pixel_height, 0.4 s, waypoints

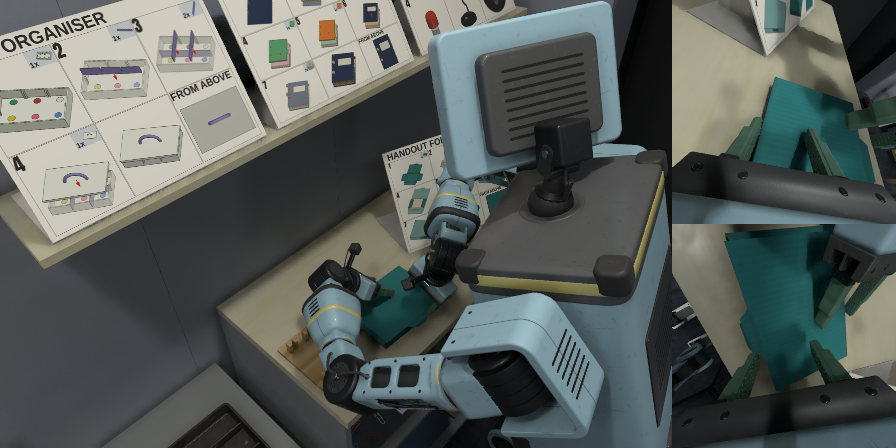R 147 1003 913, -25 93 27, -61 -37 70, 70. L 53 1027 982, 63 63 45, 66 -13 -74, 60. Base. Camera 1063, -4 63 77, 100 6 0

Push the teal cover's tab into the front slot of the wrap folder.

R416299060500500500500 L380286033499500500499 B500500500
